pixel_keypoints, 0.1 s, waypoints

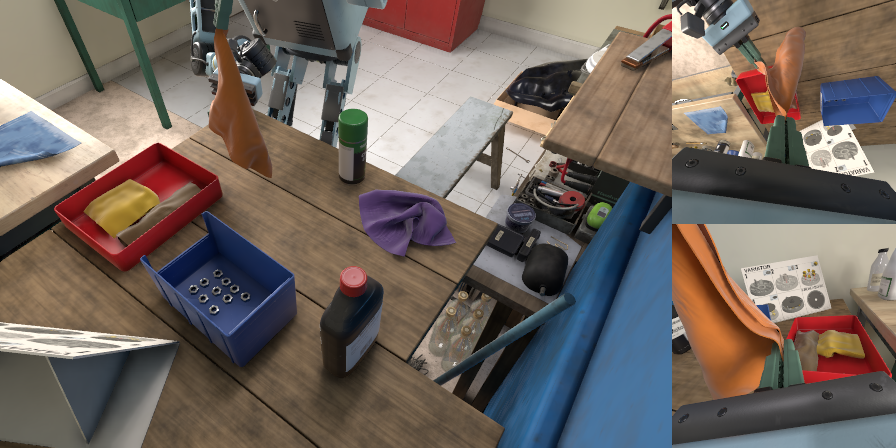R -267 -245 994, -36 78 -52, -93 -31 18, 3. L -203 -360 795, -30 75 59, 45 66 -61, 2. Base. Camera 750, -1 -66 -75

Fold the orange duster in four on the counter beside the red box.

R401278503381331508374328506 L398112505388199509387194505 B500500500
